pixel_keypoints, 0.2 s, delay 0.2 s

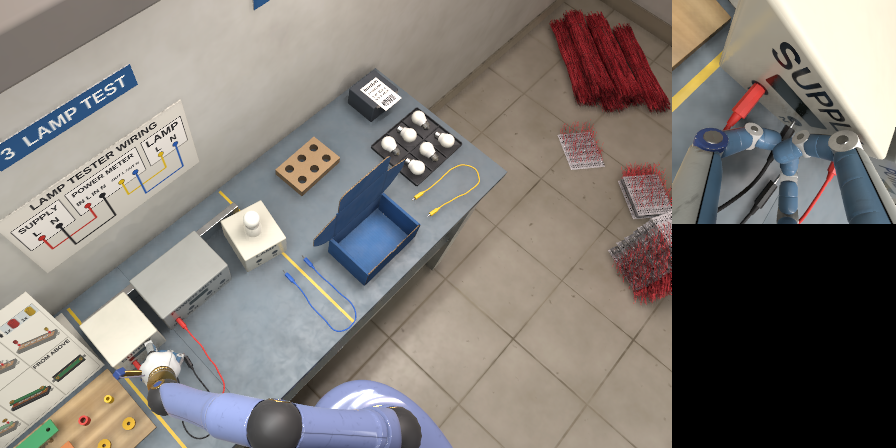R -453 330 1361, -38 -14 92, 56 -82 11, 0, tips 0 -12 134, -1 -1 123, -5 9 132. Base. Camera 1437, 7 -44 -90

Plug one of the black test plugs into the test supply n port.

R325720500317702499326682501t500493499i516511509m490502500 B500500500
